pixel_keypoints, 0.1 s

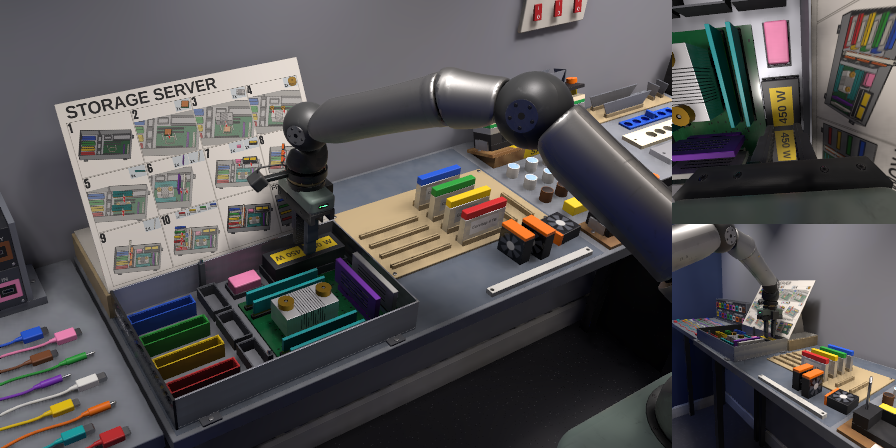R -55 30 1289, -5 82 57, -53 -50 68, 26. Camera 825, 4 -82 -57

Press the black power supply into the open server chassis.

R469438501
